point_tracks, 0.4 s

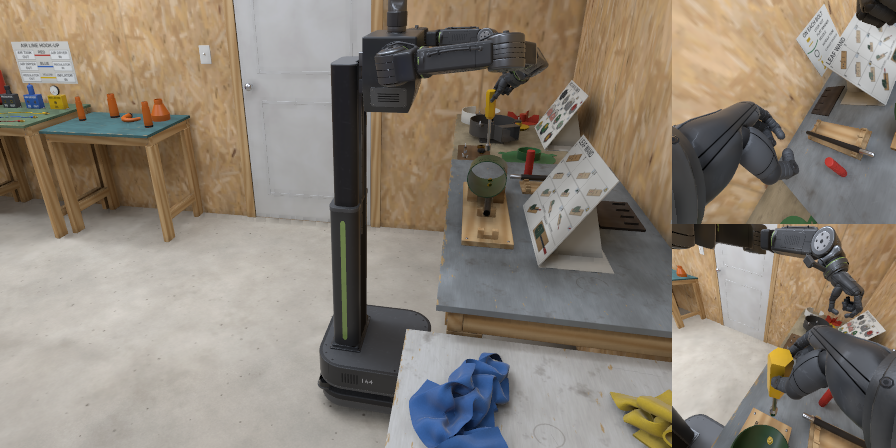R 537 -434 1696, -45 69 57, 19 -54 82, 11, tips 11 26 104, 12 61 104, 5 38 53, -9 36 47, -18 35 43. L 679 -545 1882, 18 94 28, -70 -8 71, 8, tips 15 -25 90, 15 -54 92, 5 -36 62, -8 -34 55, -18 -33 50. Base. Camera 1595, -3 -90 -43
0: (514.0, 66.4, 1.628)
1: (491.5, 98.2, 1.684)
2: (490.9, 95.2, 1.709)
3: (0.011, 0.026, 0.104)
4: (0.012, 0.061, 0.104)
5: (0.005, 0.038, 0.053)
6: (-0.009, 0.036, 0.047)
7: (-0.018, 0.035, 0.043)
10: (510.6, 47.5, 1.848)
11: (509.5, 80.7, 1.892)
12: (516.5, 79.8, 1.872)
13: (0.015, -0.025, 0.090)
14: (0.015, -0.054, 0.092)
15: (0.005, -0.036, 0.062)
16: (-0.008, -0.034, 0.055)
17: (-0.018, -0.033, 0.050)
base: (0.000, 0.000, 0.000)

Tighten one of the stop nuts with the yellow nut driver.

0: (512.9, 71.0, 1.516)
1: (489.7, 101.5, 1.601)
2: (489.2, 97.7, 1.613)
3: (0.016, 0.061, 0.084)
4: (0.022, 0.014, 0.077)
7: (-0.018, 0.034, 0.043)
10: (510.8, 47.3, 1.844)
11: (509.8, 80.6, 1.888)
12: (516.7, 79.8, 1.869)
13: (0.014, -0.025, 0.090)
14: (0.014, -0.055, 0.092)
17: (-0.018, -0.032, 0.049)
